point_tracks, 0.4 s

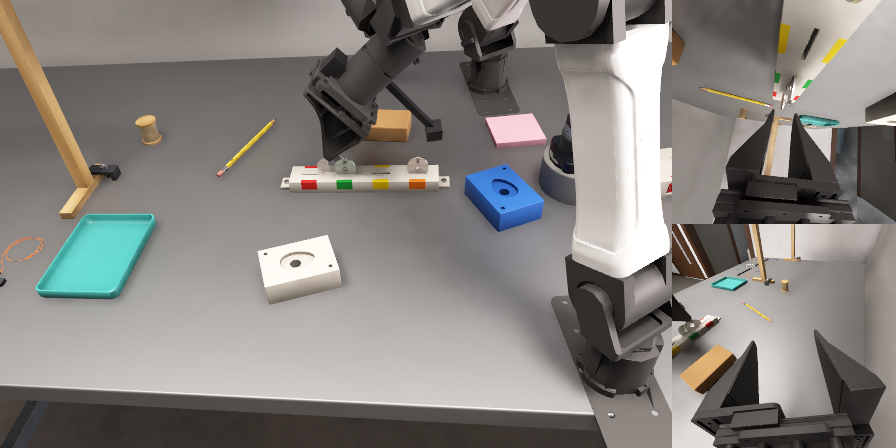R 44 -352 985, -88 47 -2, -38 -69 62, 75. L -5 -107 806, -65 51 56, -12 66 -74, 25. Camera 513, -9 -75 -66
0: (421.1, -12.3, 0.988)
1: (371.7, 32.8, 0.955)
2: (349.3, 7.1, 1.014)
10: (391.8, 93.8, 0.739)
11: (329.8, 156.9, 0.789)
12: (333.7, 139.1, 0.823)

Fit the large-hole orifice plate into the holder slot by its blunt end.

0: (421.1, -12.3, 0.988)
1: (371.7, 32.7, 0.955)
2: (349.3, 7.0, 1.014)
10: (394.1, 98.1, 0.744)
11: (331.5, 158.8, 0.795)
12: (334.8, 142.9, 0.824)
